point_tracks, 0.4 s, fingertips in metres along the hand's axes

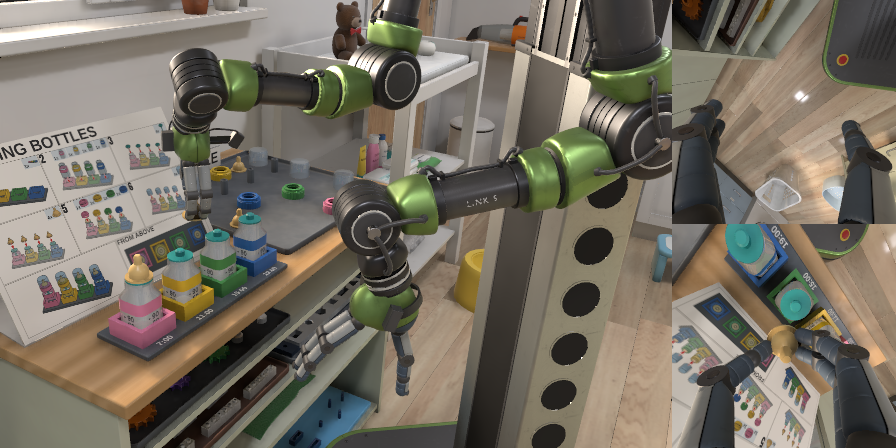R -239 -30 1091, -5 91 42, 40 40 -82, 23, tips 0 -20 145, 12 20 148, -12 20 147. L 24 205 873, -34 87 34, 92 25 29, 126, tips 0 75 145, 12 -74 147, -12 -74 147. Base. Camera 592, 5 -91 -41
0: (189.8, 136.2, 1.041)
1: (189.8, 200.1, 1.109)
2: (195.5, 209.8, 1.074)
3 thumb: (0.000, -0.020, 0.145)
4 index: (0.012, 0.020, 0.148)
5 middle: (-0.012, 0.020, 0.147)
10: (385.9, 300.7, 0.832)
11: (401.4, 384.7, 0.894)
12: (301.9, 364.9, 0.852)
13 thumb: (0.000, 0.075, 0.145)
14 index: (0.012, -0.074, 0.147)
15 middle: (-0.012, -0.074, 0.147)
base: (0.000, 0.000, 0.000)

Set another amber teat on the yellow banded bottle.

0: (172.0, 143.4, 0.965)
1: (173.8, 213.6, 1.026)
2: (179.5, 220.3, 1.004)
3 thumb: (0.000, -0.011, 0.142)
4 index: (0.012, 0.009, 0.144)
5 middle: (-0.012, 0.011, 0.144)
10: (385.9, 300.8, 0.832)
11: (401.3, 384.9, 0.894)
12: (301.8, 365.0, 0.852)
